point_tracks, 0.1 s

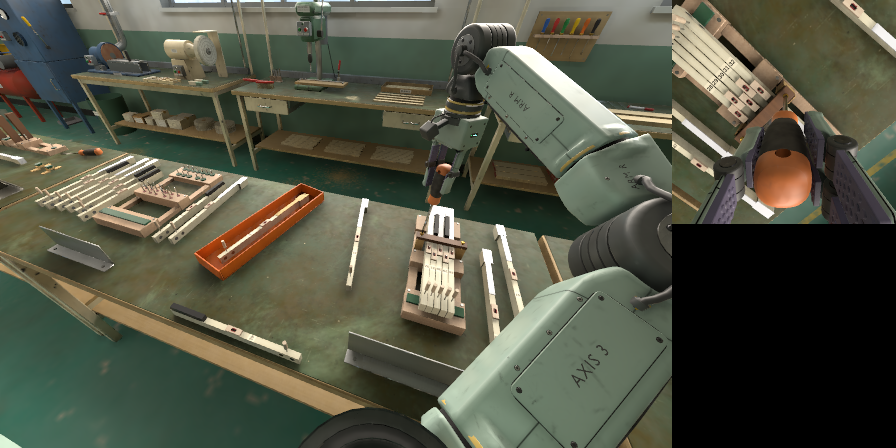R 236 -97 562, 0 76 65, -42 -59 69, 31. Base. Camera 538, 0 -76 -66
0: (455.8, 127.0, 0.483)
1: (446.9, 185.8, 0.544)
2: (431.0, 175.2, 0.579)
base: (0.000, 0.000, 0.000)

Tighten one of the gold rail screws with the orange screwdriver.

0: (455.0, 128.1, 0.484)
1: (440.3, 186.0, 0.548)
2: (435.9, 176.5, 0.579)
